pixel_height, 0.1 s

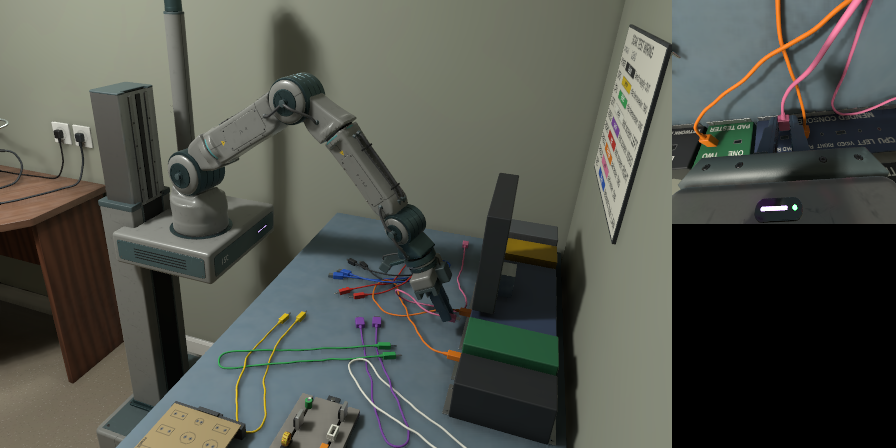R 263 660 961, 47 87 -16, 35 -2 94, 16. Base. Camera 710, 1 43 90, 100 -3 0

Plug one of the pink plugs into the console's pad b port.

R448312051500500500484 B500500500
